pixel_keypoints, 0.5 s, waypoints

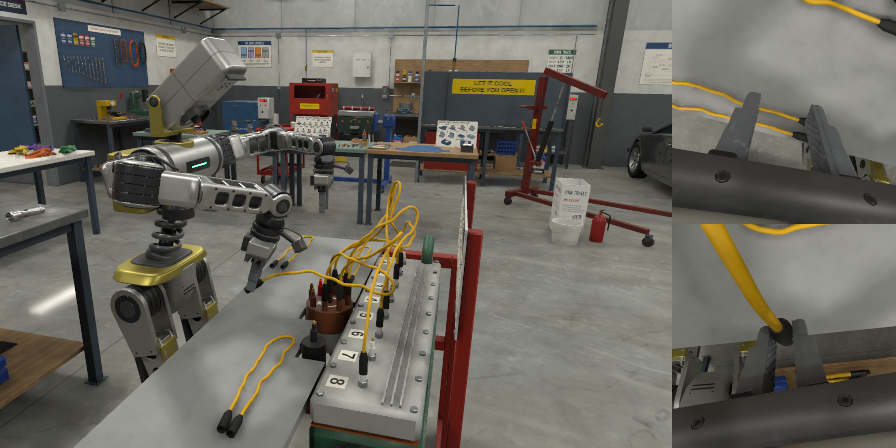R -193 138 1112, -29 91 30, -11 28 -95, 16. L -42 -56 1640, -2 96 29, -16 28 -95, 41. Base. Camera 610, 2 -96 -28

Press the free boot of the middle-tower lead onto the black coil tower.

R423508484429580477427585490 L487423500 B499500500
